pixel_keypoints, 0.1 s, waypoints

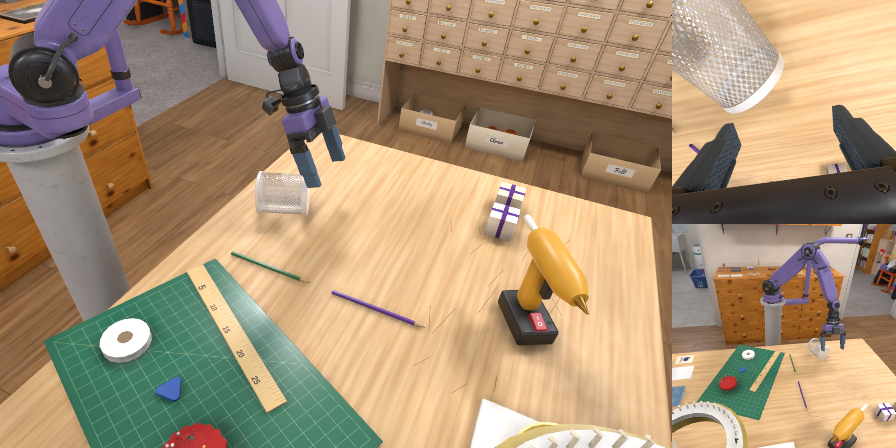R -20 -108 886, 30 83 48, 44 -56 70, 94. Camera 577, 4 -77 -64

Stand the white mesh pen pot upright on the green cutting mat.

R447327493461437492483392497
